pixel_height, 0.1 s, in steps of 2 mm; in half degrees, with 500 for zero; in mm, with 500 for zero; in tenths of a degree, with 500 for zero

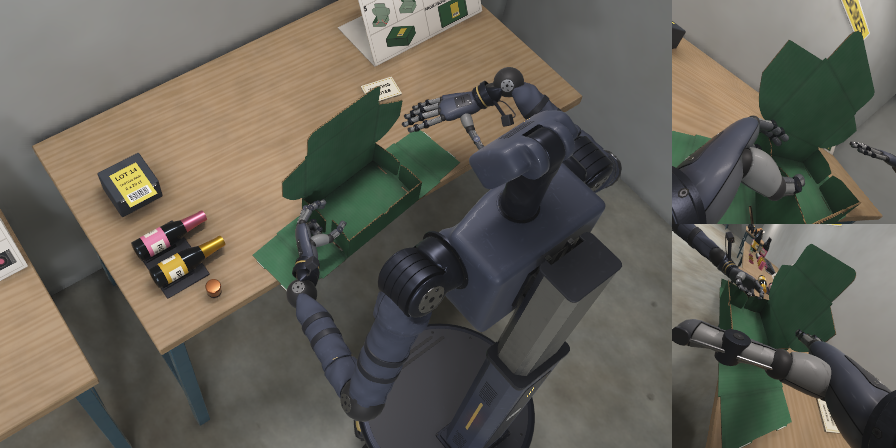R 330 1591 1238, -23 97 -4, -96 -24 -14, 96, tips 122 1 32, 27 145 96, 5 153 101, -18 145 97, -38 123 85. L 47 1638 1009, 71 10 70, 68 14 -72, 57, tips 22 -13 124, 24 -85 125, 8 -86 125, -10 -41 65, -21 -39 59. Base. Camera 2502, 3 86 52, 100 -4 0

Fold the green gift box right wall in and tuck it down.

R432126456500500500500t500499499i500501499r500500500l500500500 L330217430500500500505t493504501i500500500m499500500r500500500l500500500 B500500500
